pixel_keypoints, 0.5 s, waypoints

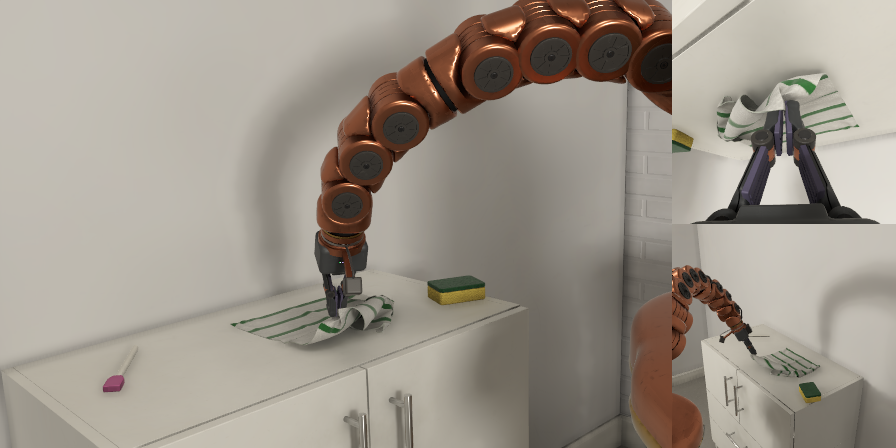R 1 127 1245, -6 80 60, -98 8 -20, 2. Camera 449, -5 -98 -20

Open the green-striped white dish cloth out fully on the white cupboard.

R503584486514671484504672489
